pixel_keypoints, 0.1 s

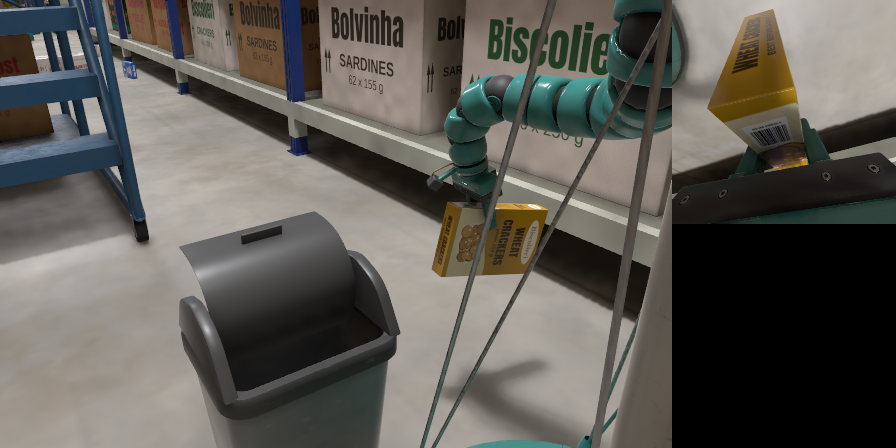R 324 -10 1203, 33 81 50, -38 -37 85, 40. Camera 955, -4 -91 -42

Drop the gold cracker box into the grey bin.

R631399466644483466630471463
